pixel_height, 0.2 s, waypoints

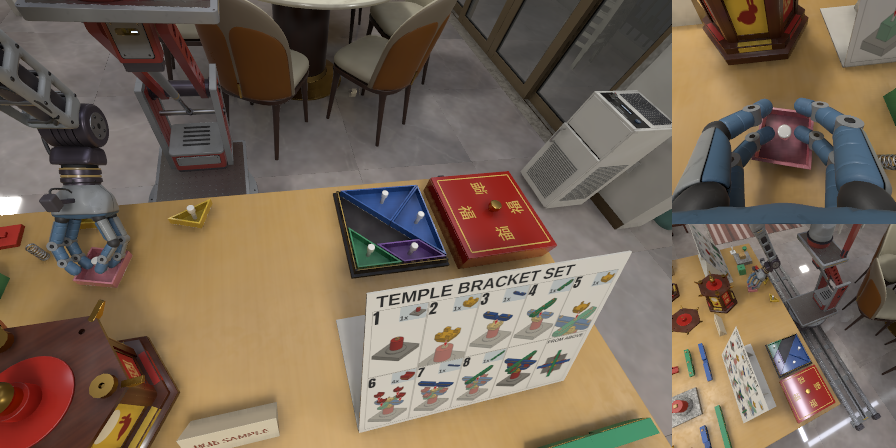R -395 575 252, 8 67 -74, -99 1 -11, 23, tips 18 -20 147, 18 19 147, -18 20 147, -18 -20 147. Base. Camera 623, 10 83 54, 99 -11 0

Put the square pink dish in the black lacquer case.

R093263048500500500492t500505500i500495500m500495500r500505500
